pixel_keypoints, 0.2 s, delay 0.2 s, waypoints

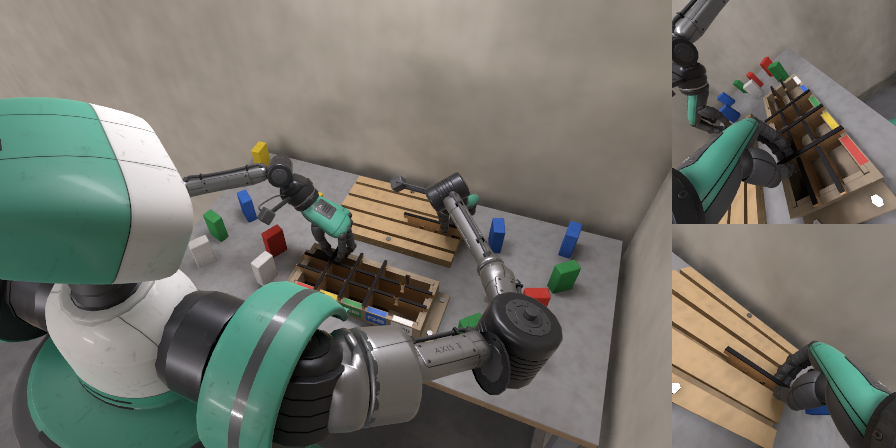R 248 1 1096, 8 69 72, 42 -68 60, 3, tips 15 37 125, 24 56 126, 6 55 126, -10 40 66, -21 39 59. L -3 65 1063, 10 70 71, -91 -23 35, 5, tips 14 -37 125, 24 -57 126, 7 -57 125, -10 -43 56, -22 -42 51. Base. Camera 882, -8 -68 -73

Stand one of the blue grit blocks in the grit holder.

R614440500608503502611495498t501515494i499495498m500494497r500500497l501500497 L479455486476514490498520484t501515500i500485500m500485500r500502506l500502505 B500500500
